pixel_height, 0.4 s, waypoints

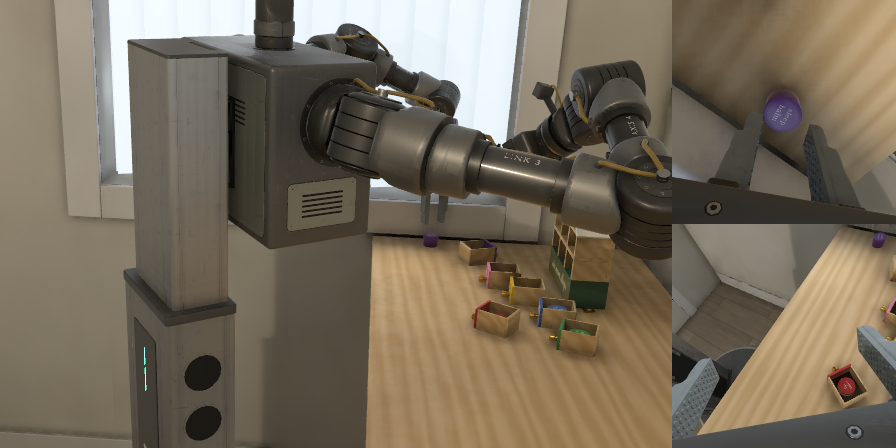R 292 364 1370, -49 62 62, 79 1 61, 110. L 257 622 1896, 0 100 0, -91 -1 -41, 34. Base. Camera 693, 1 32 95, 100 -4 0

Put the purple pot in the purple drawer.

R499171329 L432220062 B500500500
